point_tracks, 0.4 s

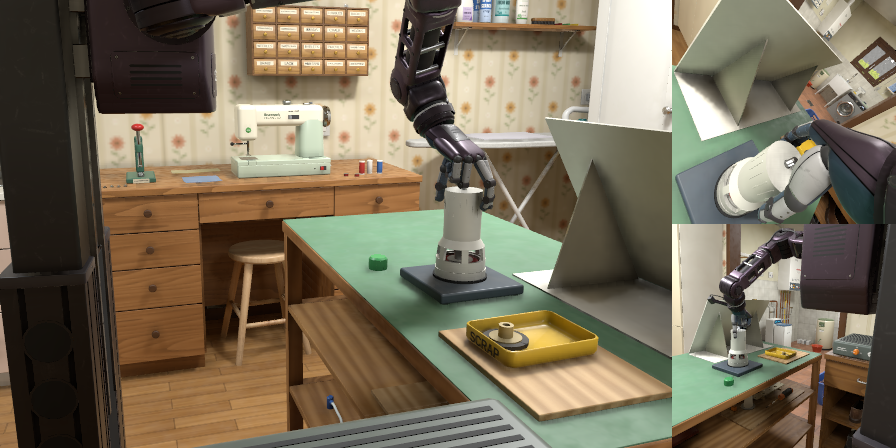R 199 -39 991, 0 97 23, 67 17 -72, 72, tips 8 -3 104, 22 80 106, 7 82 105, -9 35 51, -18 34 46. Base. Camera 334, 0 -97 -23
0: (466.2, 120.0, 0.964)
1: (439.2, 193.6, 1.024)
2: (487.0, 202.1, 0.958)
3: (0.008, -0.003, 0.104)
4: (0.022, 0.080, 0.106)
5: (0.007, 0.082, 0.105)
6: (-0.009, 0.035, 0.051)
7: (-0.018, 0.034, 0.046)
base: (0.000, 0.000, 0.000)

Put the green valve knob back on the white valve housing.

0: (465.9, 114.7, 0.962)
1: (440.0, 189.0, 1.021)
2: (485.2, 196.7, 0.958)
3: (0.012, 0.000, 0.105)
4: (0.020, 0.078, 0.106)
5: (0.006, 0.079, 0.105)
6: (-0.009, 0.034, 0.055)
7: (-0.017, 0.033, 0.049)
